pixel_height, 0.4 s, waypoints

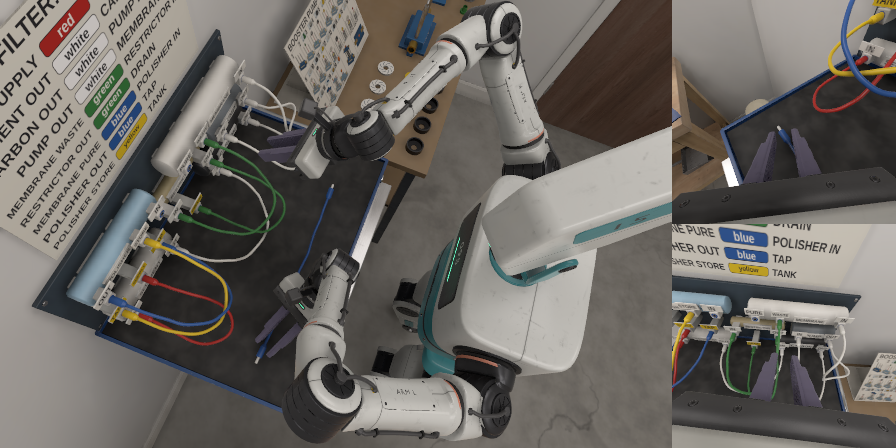R -56 761 462, -64 70 30, 43 1 90, 24. L -52 989 114, -53 71 -46, -66 0 75, 28. Base. Camera 1030, 9 92 37, 100 -10 0

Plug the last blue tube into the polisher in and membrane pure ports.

R304163197500530499500 L262347016500497500501 B500500500
